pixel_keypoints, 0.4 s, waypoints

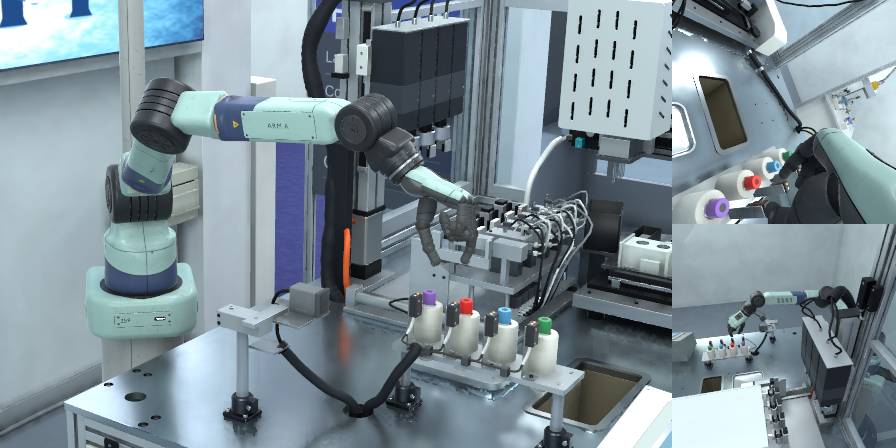R 171 48 1670, 6 100 -5, 100 -6 -5, 16, tips 15 25 124, 15 68 125, 6 44 75, -10 40 66, -21 39 60. Camera 776, 2 -96 -29

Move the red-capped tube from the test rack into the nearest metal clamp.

R630451496621572494648569495t500500500i500501500m500500500r500500500l500500500
